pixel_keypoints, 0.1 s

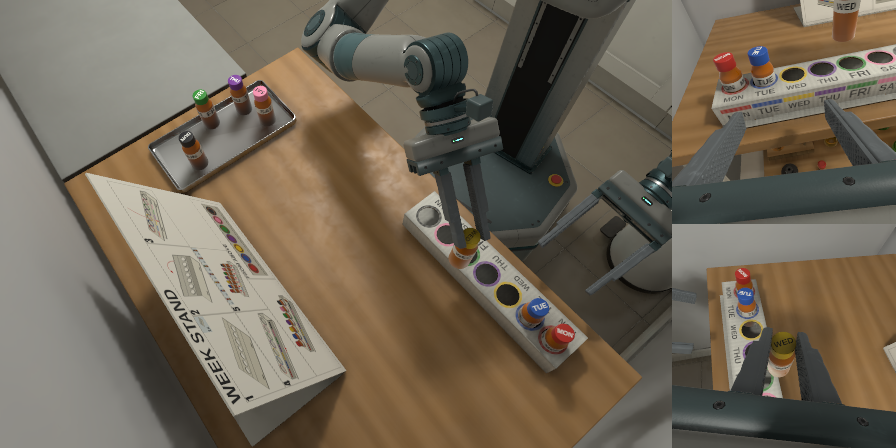R 206 17 723, 27 92 28, -95 31 -10, 28. L 397 68 806, -72 66 20, -56 -73 40, 96. Base. Camera 835, -5 -45 -89

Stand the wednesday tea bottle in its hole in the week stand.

R656437470684542473665554473 L789488500705521500756598500 B500500500
